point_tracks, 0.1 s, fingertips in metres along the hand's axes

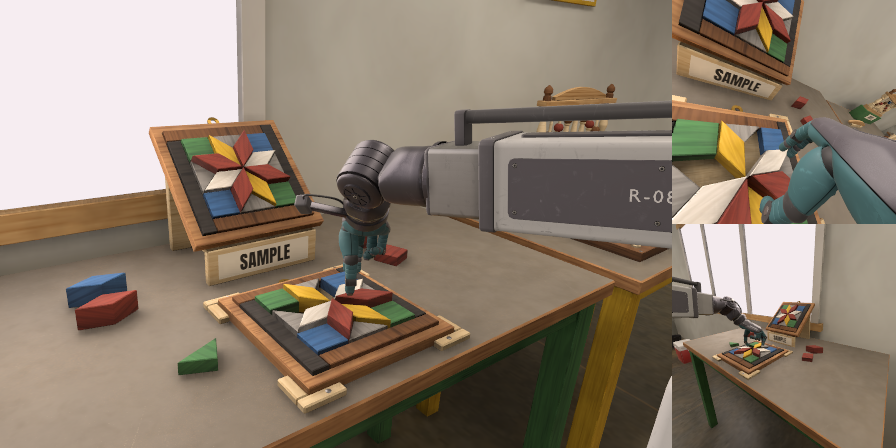R 25 83 827, -5 93 35, 7 -35 94, 63, tips 15 7 122, 24 85 123, 7 85 123, -8 30 72, -18 31 64. Base. Camera 1281, 5 -94 -34
0: (355.3, 204.4, 0.785)
1: (349.2, 285.5, 0.788)
2: (351.4, 263.0, 0.866)
3 thumb: (0.015, 0.007, 0.122)
4 index: (0.024, 0.085, 0.123)
5 middle: (0.007, 0.085, 0.123)
6 ring: (-0.008, 0.030, 0.072)
7 little: (-0.018, 0.031, 0.064)
base: (0.000, 0.000, 0.000)

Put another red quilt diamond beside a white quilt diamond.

0: (327.8, 202.7, 0.781)
1: (325.4, 284.4, 0.784)
2: (323.0, 262.2, 0.860)
3 thumb: (0.015, 0.008, 0.122)
4 index: (0.024, 0.086, 0.123)
5 middle: (0.007, 0.086, 0.123)
6 ring: (-0.008, 0.030, 0.075)
7 little: (-0.017, 0.031, 0.069)
